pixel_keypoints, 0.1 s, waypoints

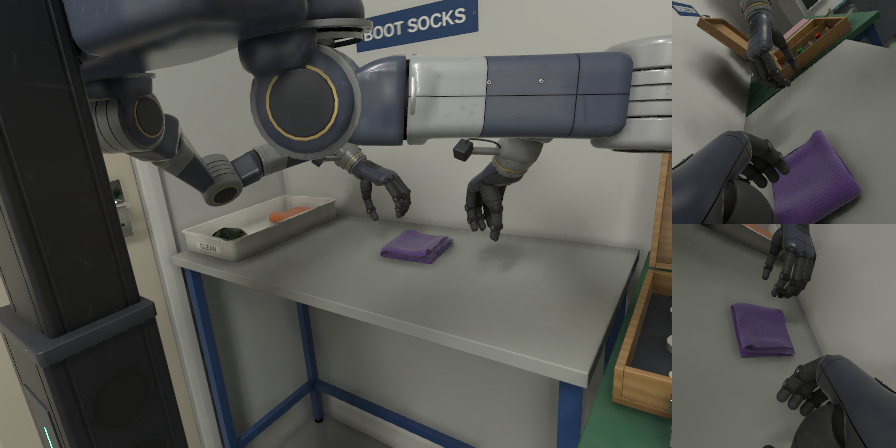R 282 9 834, 11 95 29, -20 -27 94, 45, tips 15 17 124, 21 76 125, 4 77 125, -13 77 122, -28 79 109. L 122 -25 1056, 28 95 16, -76 11 64, 54, tips 15 -12 124, 21 -81 125, 4 -81 125, -12 -82 122, -28 -84 109. Base. Camera 384, -11 -95 -29

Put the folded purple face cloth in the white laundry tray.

R647412500656512503640499497t500500499i500500500r500500500l500500499 L538411500537488502565481498t500501500i500499500m500498500r500498500l500500500 B500500500
